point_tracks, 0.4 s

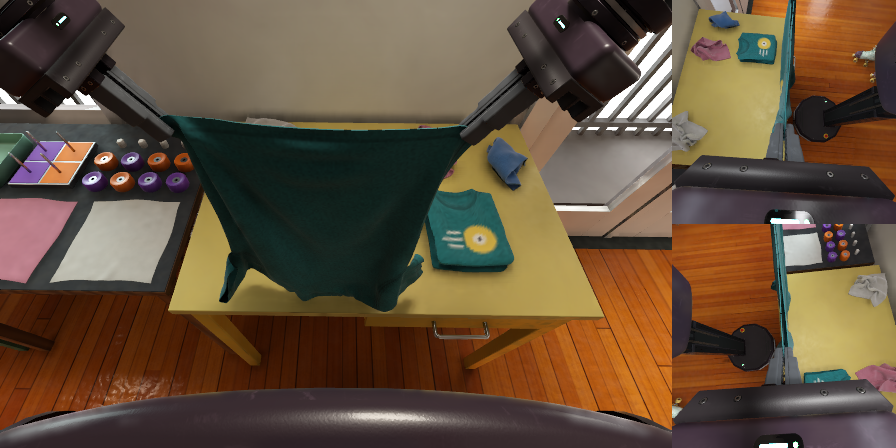R 147 -102 343, -50 48 73, 2 -83 56, 2. L -190 -107 347, 50 48 72, -1 83 -55, 3. Base. Head 0 56. Camera 1518, 0 -56 -83
0: (595.1, 23.4, 0.256)
1: (475.4, 134.6, 0.337)
2: (470.9, 120.9, 0.349)
10: (26.7, 20.3, 0.261)
11: (155.6, 131.4, 0.340)
12: (162.2, 117.5, 0.353)
base: (0.000, 0.000, 0.000)
head: (0.000, 0.979)

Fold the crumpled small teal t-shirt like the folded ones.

0: (595.3, 23.3, 0.256)
1: (475.6, 134.5, 0.336)
2: (471.0, 120.8, 0.349)
10: (26.6, 20.1, 0.261)
11: (155.2, 131.8, 0.340)
12: (162.5, 116.8, 0.354)
